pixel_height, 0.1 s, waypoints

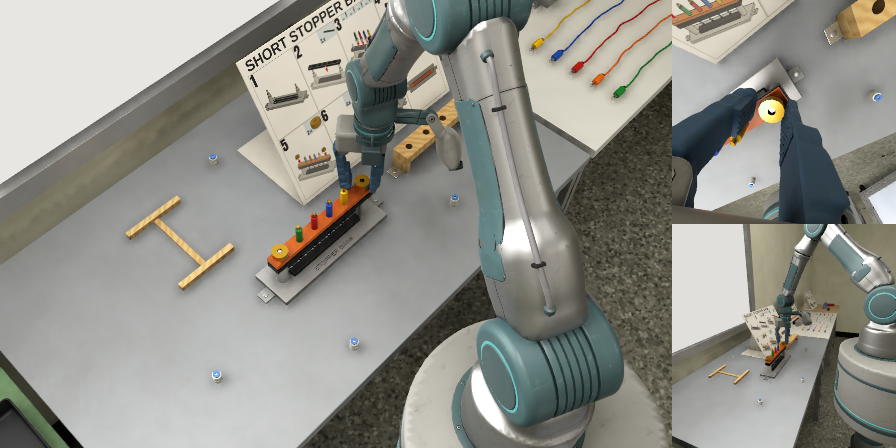R 57 1085 834, 0 100 0, 100 0 -8, 32. Camera 1187, 0 82 57, 100 0 0

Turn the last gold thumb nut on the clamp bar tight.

R369180102500492500483
